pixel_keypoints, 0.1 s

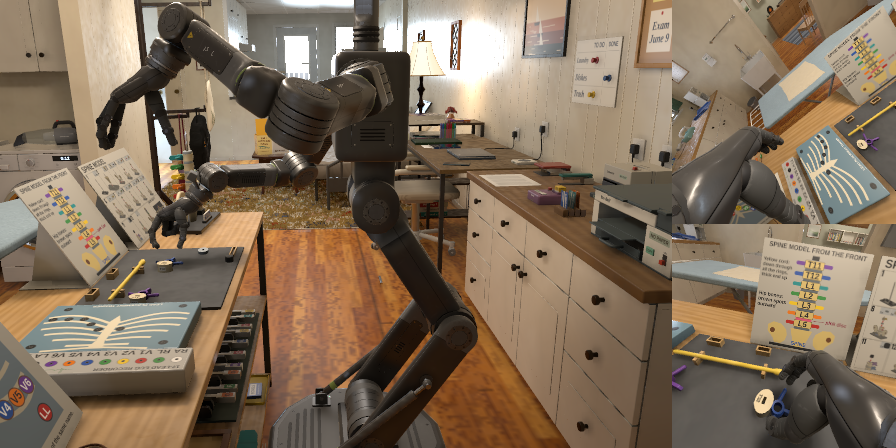R -462 55 1530, -4 98 -21, -99 -1 12, 53, tips 15 13 125, 24 81 125, 6 81 125, -10 40 66, -21 39 59. L -367 -156 1044, 3 97 24, 100 -4 3, 96, tips 15 12 123, 21 -106 124, 4 -106 125, -13 -107 122, -28 -104 102. Base. Camera 1297, -2 -96 -27

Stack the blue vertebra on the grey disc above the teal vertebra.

R337466500t500501500i500500500m500500500r501500500l500500500 L298276500336373500274376500 B500500500
